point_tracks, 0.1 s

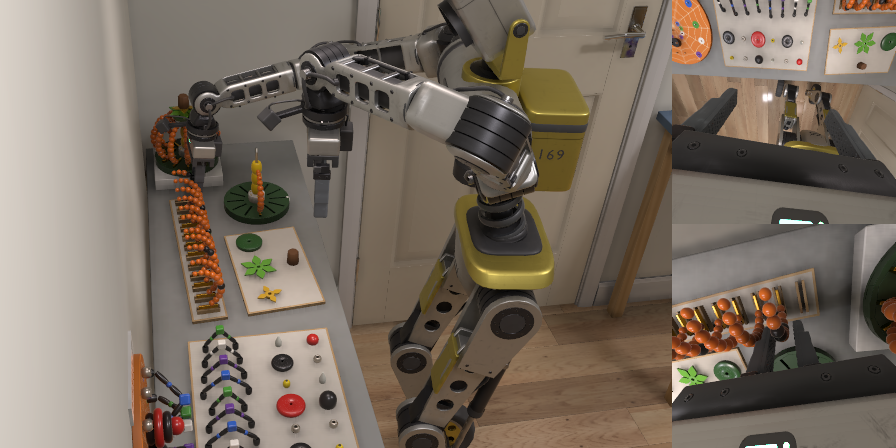R -312 -91 1907, -16 84 51, -26 -54 80, 23. L -25 -58 1336, -5 80 60, -2 -60 80, 110. Base. Camera 1160, 5 -80 -60
0: (200.5, 135.0, 1.845)
1: (197.4, 187.6, 1.889)
2: (194.9, 178.0, 1.924)
10: (322.7, 120.0, 1.265)
11: (319.1, 164.1, 1.388)
12: (319.8, 210.6, 1.284)
base: (0.000, 0.000, 0.000)

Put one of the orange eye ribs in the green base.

0: (201.0, 134.9, 1.846)
1: (196.8, 185.0, 1.899)
2: (195.6, 180.5, 1.915)
